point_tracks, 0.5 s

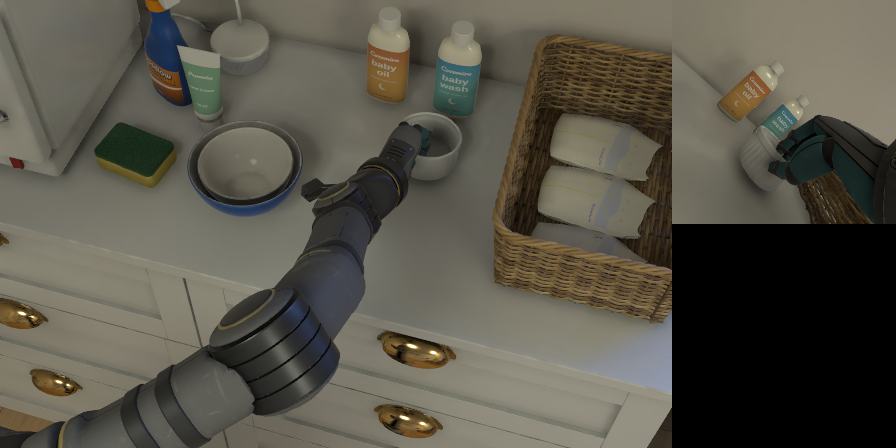R 103 -90 1245, 30 10 95, 42 -91 -3, 2, tips 13 30 104, 18 45 105, 4 45 105. Camera 998, -1 -60 -80
0: (390.0, 137.6, 1.131)
1: (408.9, 162.4, 1.245)
2: (415.9, 147.2, 1.244)
3: (0.013, 0.030, 0.104)
4: (0.018, 0.045, 0.105)
5: (0.004, 0.045, 0.105)

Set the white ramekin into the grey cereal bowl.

0: (334.5, 106.0, 1.064)
1: (360.6, 133.8, 1.178)
2: (367.2, 119.3, 1.178)
3: (0.014, 0.044, 0.099)
4: (0.017, 0.036, 0.101)
5: (0.004, 0.039, 0.102)
